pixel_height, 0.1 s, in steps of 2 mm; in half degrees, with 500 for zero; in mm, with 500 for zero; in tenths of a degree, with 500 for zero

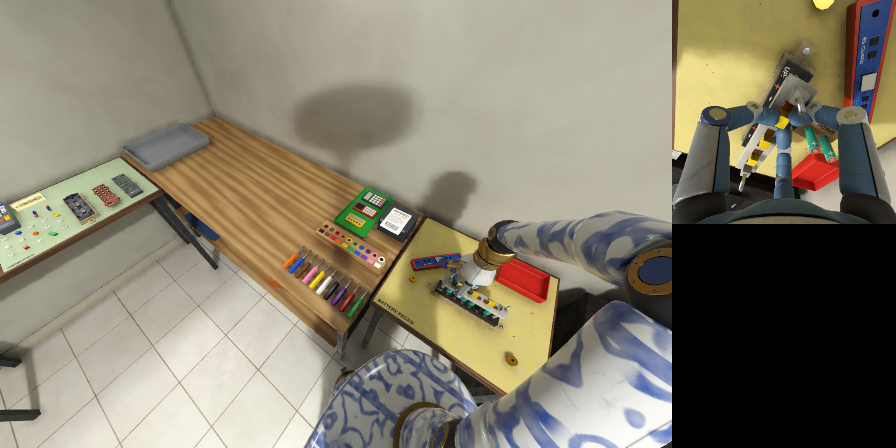R 374 642 285, 1 100 0, 61 0 80, 12, tips 0 -14 132, 12 7 132, -12 7 131. Base. Camera 1505, 0 77 63, 100 0 0

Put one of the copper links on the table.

R461282441500500500488t500505497i493495495m506496496 B500500500
